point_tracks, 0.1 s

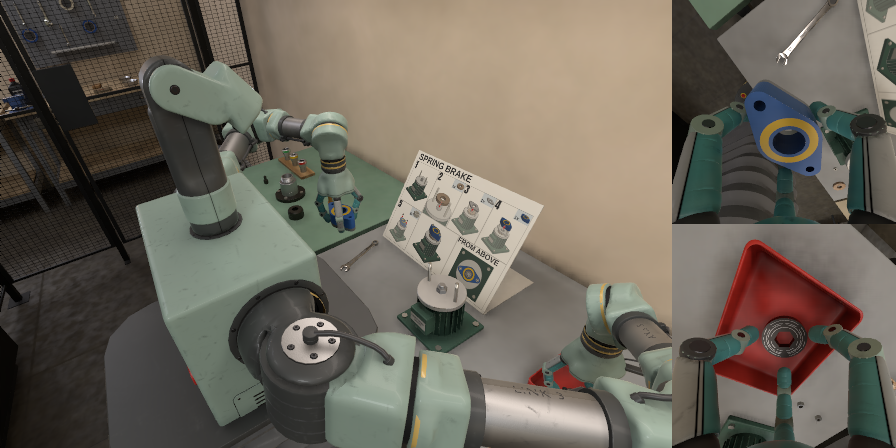R 463 326 717, 11 82 56, -86 36 -37, 61, tips 0 -39 146, 34 19 147, -32 19 146. L 11 -10 973, 10 82 57, 85 -37 37, 56, tips 0 39 147, 30 -17 146, -30 -15 146. Base. Camera 758, -10 -82 -57
0: (594.3, 354.4, 0.650)
1: (589.5, 382.5, 0.732)
2: (563.4, 404.8, 0.703)
3: (0.000, -0.039, 0.146)
4: (0.034, 0.019, 0.147)
5: (-0.032, 0.019, 0.146)
10: (334.4, 178.4, 0.906)
11: (351.4, 214.1, 0.987)
12: (326.7, 224.6, 0.959)
13: (0.000, 0.039, 0.147)
14: (0.030, -0.017, 0.146)
15: (-0.030, -0.015, 0.146)
base: (0.000, 0.000, 0.000)

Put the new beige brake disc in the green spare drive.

0: (595.3, 346.0, 0.624)
1: (591.3, 375.6, 0.706)
2: (560.8, 398.8, 0.677)
3: (0.000, -0.040, 0.146)
4: (0.036, 0.021, 0.147)
5: (-0.035, 0.020, 0.146)
10: (334.1, 177.6, 0.904)
11: (348.9, 214.4, 0.983)
12: (329.1, 222.8, 0.961)
13: (0.000, 0.019, 0.141)
14: (0.020, -0.002, 0.141)
15: (-0.025, -0.006, 0.144)
